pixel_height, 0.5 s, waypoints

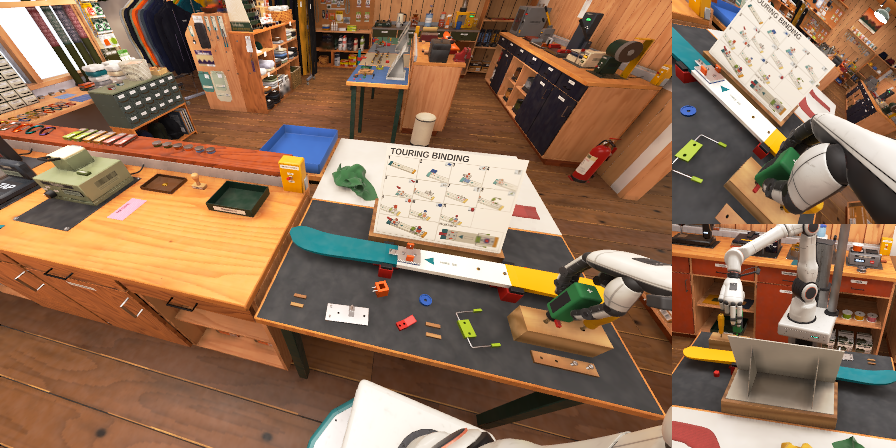R 555 521 273, 1 100 -3, 5 3 100, 35, tips 34 38 177, 33 97 178, 9 92 177, -15 61 79, -31 60 72. Base. Camera 700, 0 70 71, 100 0 0

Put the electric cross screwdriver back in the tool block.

R576301179500502500516t495489500i500510500m501511500r500499502l500500503 B500500500
